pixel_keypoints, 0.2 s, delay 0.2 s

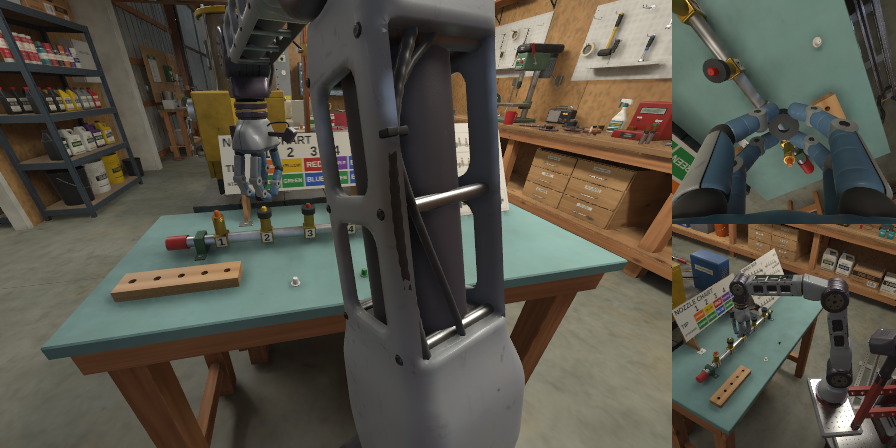R -159 -69 563, 0 89 46, -33 43 -84, 9, tips 19 -12 145, 18 12 145, -18 13 145, -18 -13 145. Base. Head -47 27. Camera 366, 0 -89 -46

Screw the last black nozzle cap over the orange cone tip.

R374381549387459538385464550t500508496i500487494m500488496r500513494 B500500500
